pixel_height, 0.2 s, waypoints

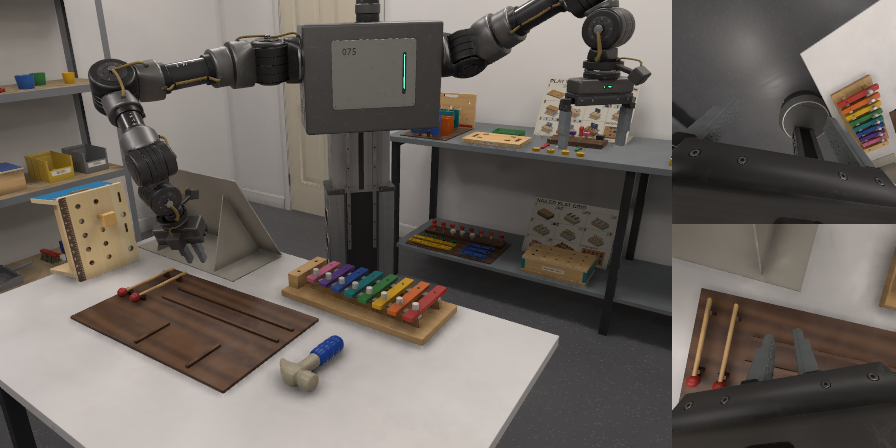R -353 535 1187, 16 90 41, 98 -10 -17, 24. L 498 242 1049, 0 100 0, -99 0 -14, 110. Base. Camera 643, -1 36 93, 100 3 0

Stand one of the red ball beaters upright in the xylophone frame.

R179255108510520502500 L591140401 B500500500
